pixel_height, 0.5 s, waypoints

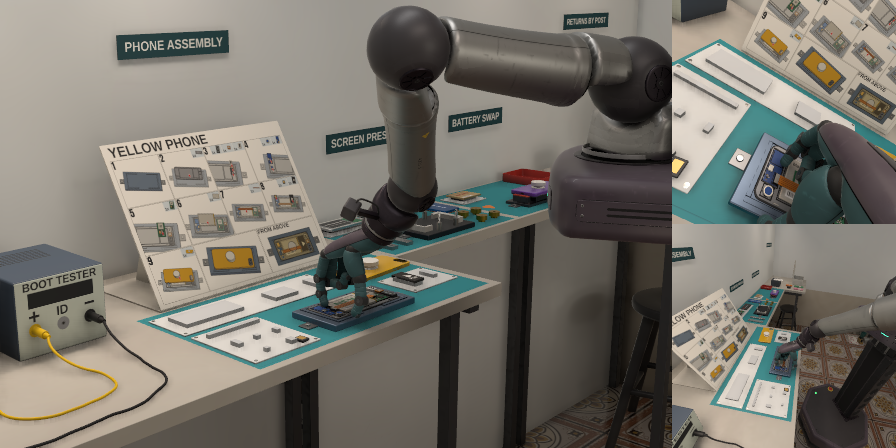R -1 498 1488, -12 99 -11, -71 -1 71, 40, tips 16 4 123, 16 75 124, 6 44 74, -10 40 66, -21 39 59. Camera 525, 0 24 97, 100 0 0

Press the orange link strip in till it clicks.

R338295037503468498517t499495502i500522501m500500500r500500500l500501499
